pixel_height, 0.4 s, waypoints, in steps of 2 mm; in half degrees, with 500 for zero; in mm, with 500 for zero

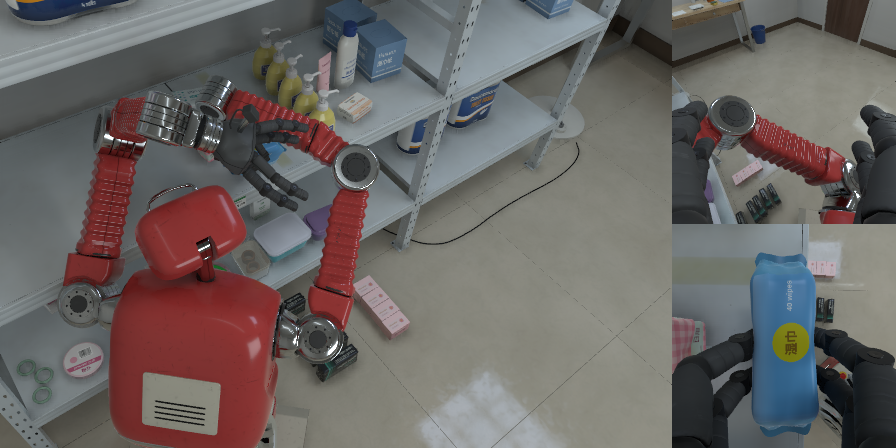R -118 1043 1053, 27 93 23, 64 0 -76, 29, tips 19 -22 147, 18 24 147, -18 23 147, -18 -22 146. L -6 747 739, 90 43 7, 3 11 -99, 126, tips 18 74 147, 18 -74 147, -18 -74 147, -18 74 147. Camera 1913, 7 77 63, 100 -9 0

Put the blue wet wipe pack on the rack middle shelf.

R236162416501505495486t500503499i500496499m500496499r500502500 L296165583500500500500
